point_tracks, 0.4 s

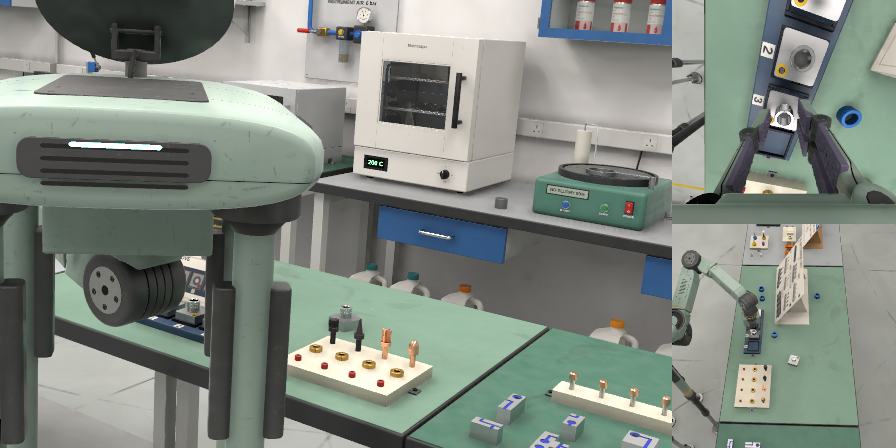R -215 151 1625, -6 97 22, 30 -19 94, 34. Base. Camera 584, 7 -97 -22
0: (222.6, 241.3, 1.599)
1: (214.3, 307.4, 1.600)
2: (226.4, 299.6, 1.650)
base: (0.000, 0.000, 0.000)

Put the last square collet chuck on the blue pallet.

0: (240.1, 221.2, 1.602)
1: (229.0, 287.7, 1.599)
2: (245.2, 279.2, 1.658)
